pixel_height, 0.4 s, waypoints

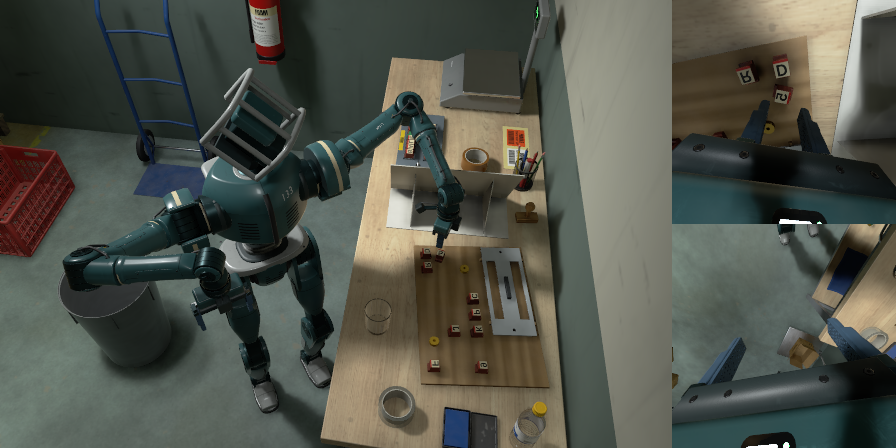R -299 1214 745, 0 100 0, 90 0 44, 110. L 303 1453 1163, -1 100 0, 44 0 90, 39. Base. Camera 1560, -2 76 65, 100 3 0

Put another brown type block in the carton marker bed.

R225314346 L439252039500498499500
